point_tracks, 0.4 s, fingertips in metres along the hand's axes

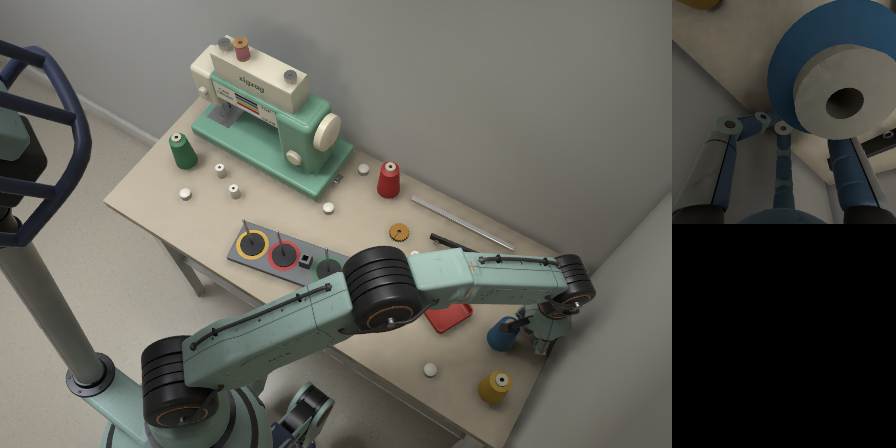R 413 225 1219, 9 51 86, 20 -85 48, 18, tips 0 -16 147, 14 8 147, -16 9 147. Base. Camera 1230, -3 -46 -89
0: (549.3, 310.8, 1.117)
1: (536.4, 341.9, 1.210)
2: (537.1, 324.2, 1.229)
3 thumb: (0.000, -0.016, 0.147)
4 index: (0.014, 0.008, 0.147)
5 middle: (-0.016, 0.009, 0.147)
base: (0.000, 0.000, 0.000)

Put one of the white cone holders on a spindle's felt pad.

0: (550.1, 309.1, 1.111)
1: (537.2, 336.5, 1.209)
2: (537.6, 326.7, 1.219)
3 thumb: (0.000, -0.004, 0.141)
4 index: (-0.001, 0.000, 0.138)
5 middle: (-0.002, 0.002, 0.139)
